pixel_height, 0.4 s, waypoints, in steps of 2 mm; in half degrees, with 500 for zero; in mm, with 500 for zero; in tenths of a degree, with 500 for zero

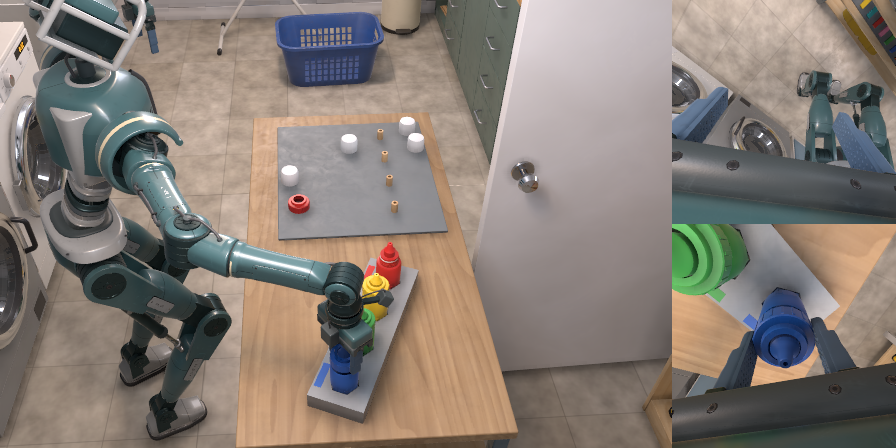R 15 1093 800, 1 100 -1, 61 -2 -79, 55. L -548 941 1797, 1 100 0, 55 0 -83, 110. Base. Camera 2017, 0 68 73, 100 0 0

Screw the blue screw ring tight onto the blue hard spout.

R344355462502599500490 L145039538
